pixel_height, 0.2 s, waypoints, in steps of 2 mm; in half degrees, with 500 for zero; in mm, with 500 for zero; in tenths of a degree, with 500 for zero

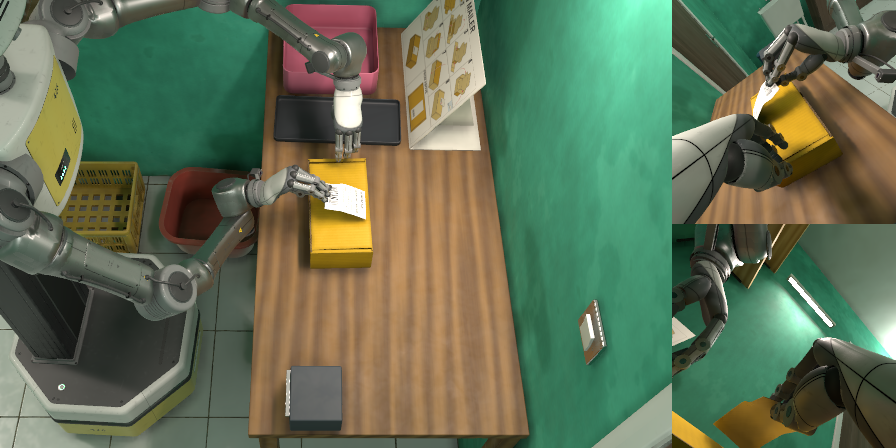R 29 1467 980, 96 23 -16, 24 -97 2, 0, tips 17 40 134, 24 52 135, 6 52 134, -11 51 131. L 67 1502 1159, -1 100 10, -13 -10 99, 21, tips 21 -62 130, 28 -106 135, 7 -92 142, -12 -81 136. Base. Camera 2418, 3 85 52, 100 -4 0

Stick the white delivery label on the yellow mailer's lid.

R324189475500500500501t496510497i499500500m500496498r500501500 L340137458500500500517t510458472i500451470m497429471r493426470 B500500500
